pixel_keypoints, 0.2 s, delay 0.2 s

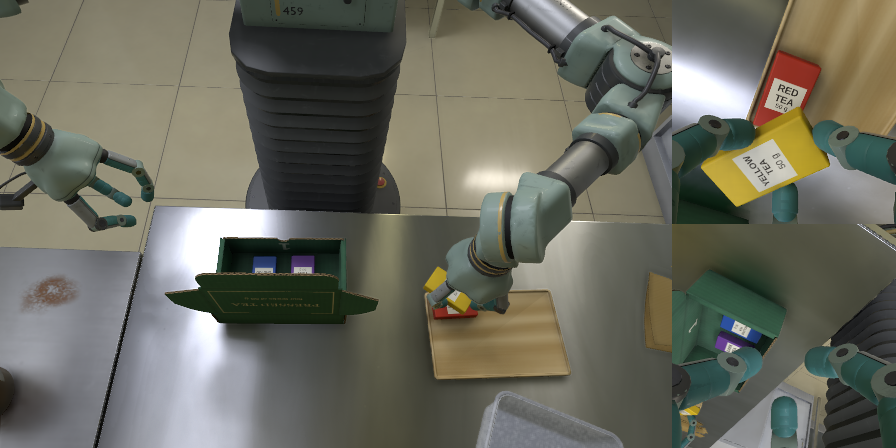R -303 -30 673, 40 43 81, 4 -89 45, 32, tips 0 -24 147, 21 12 147, -21 12 147. L 197 110 724, -2 45 89, 81 53 -25, 43, tips 0 29 146, 26 -14 146, -27 -15 146. Base. Camera 789, 2 -45 -89

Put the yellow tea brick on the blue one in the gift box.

R224403500t500500500i500500500m500500500 L542498513541566509526530512t500491497i487506496m513506496 B500500500
